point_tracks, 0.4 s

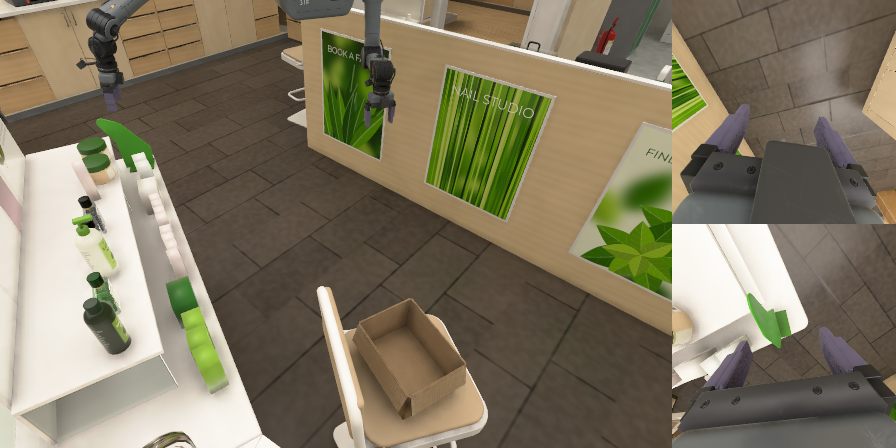R -852 -468 1508, -15 76 63, -23 -65 73, 94. L 177 -424 1619, 0 74 67, -94 23 -25, 94. Base. Camera 933, 0 -74 -67
0: (107.0, 70.0, 1.432)
1: (110.8, 107.9, 1.467)
2: (116.1, 95.3, 1.549)
10: (380.1, 92.2, 1.539)
11: (365.2, 122.6, 1.605)
12: (390.4, 118.0, 1.634)
base: (0.000, 0.000, 0.000)

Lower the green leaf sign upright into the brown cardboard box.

0: (97.9, 70.2, 1.431)
1: (102.7, 108.1, 1.465)
2: (106.2, 95.6, 1.546)
10: (380.1, 92.2, 1.539)
11: (365.2, 122.5, 1.605)
12: (390.4, 118.0, 1.634)
